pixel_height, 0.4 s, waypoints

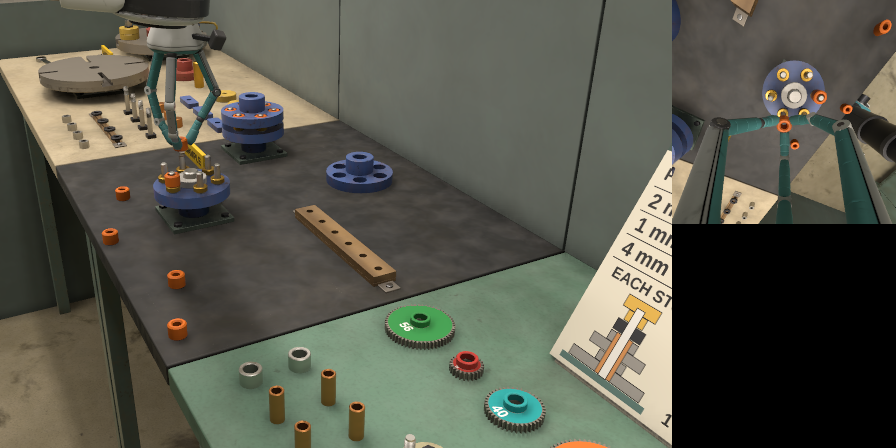R -245 407 1131, -3 100 -2, -87 -4 -49, 15, tips 0 -14 197, 11 8 198, -12 8 198. Base. Camera 524, 0 44 90, 100 -1 0

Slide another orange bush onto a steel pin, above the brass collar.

R180145107500500500538t500534484i453473470m546473471 B500500500
